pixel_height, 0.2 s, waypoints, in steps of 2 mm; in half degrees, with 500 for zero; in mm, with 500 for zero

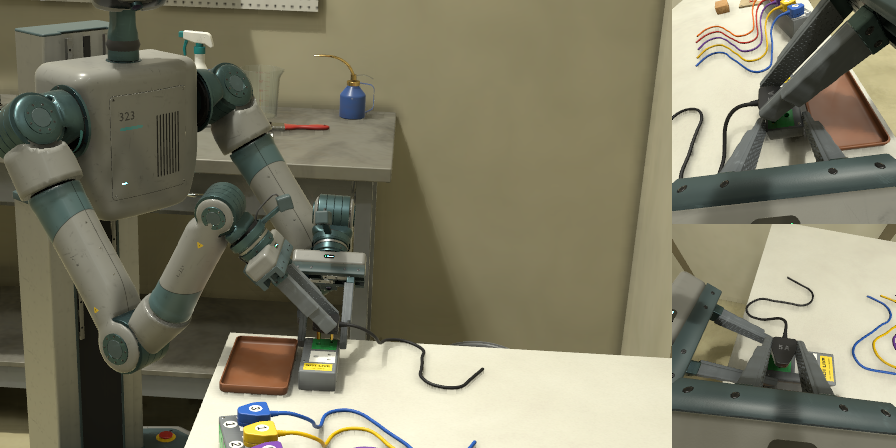R 10 726 1671, 70 71 -5, -7 0 -100, 39. L 2 772 1689, -6 61 -79, -100 0 7, 60. Camera 1609, 1 32 95, 100 -3 0

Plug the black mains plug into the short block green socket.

R327319440499500499490 L321339418500500500489
